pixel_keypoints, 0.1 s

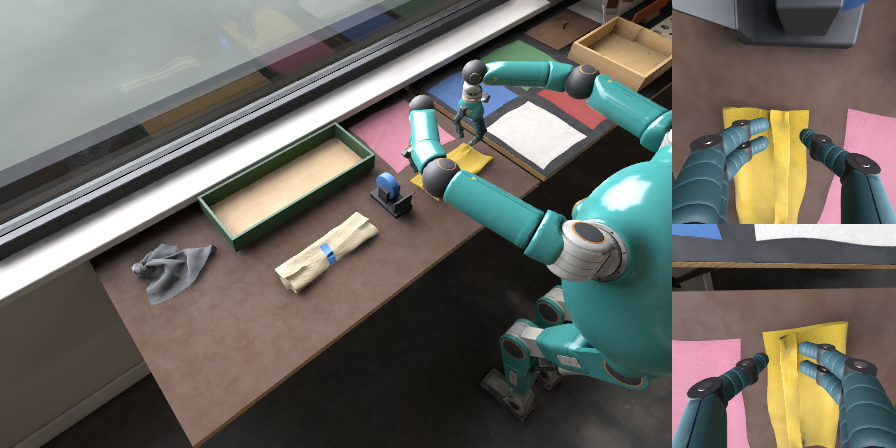R 442 -292 1544, 11 69 71, 63 51 -59, 33, tips 0 -26 145, 12 24 147, -12 24 147. L 271 -165 1455, 13 68 72, -62 -51 59, 33, tips 0 26 146, 12 -24 146, -12 -24 147. Base. Camera 1119, -2 -60 -80

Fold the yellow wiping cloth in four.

R635316488622356492638368490t500499500i500502500m500501500 L585367487577407491591421489t500501500i500499500m500499500 B500500500
